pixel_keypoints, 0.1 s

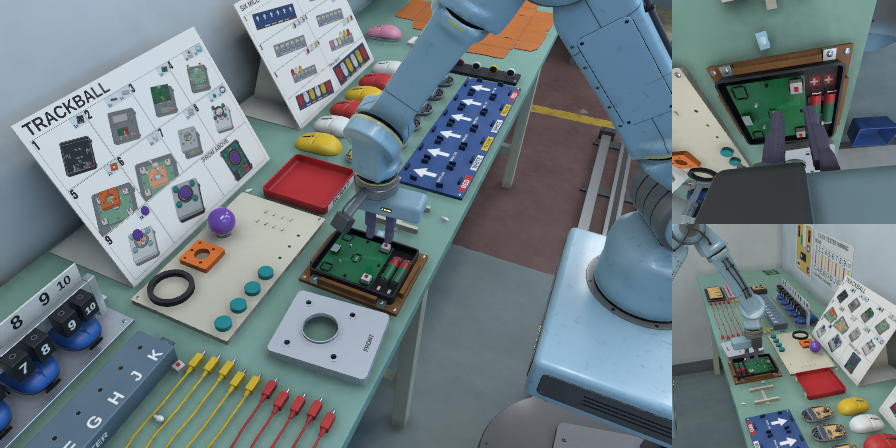R 63 11 931, 1 75 66, 92 25 -30, 20. Camera 680, 0 -76 -65

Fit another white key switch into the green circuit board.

R512440468498526468525530474
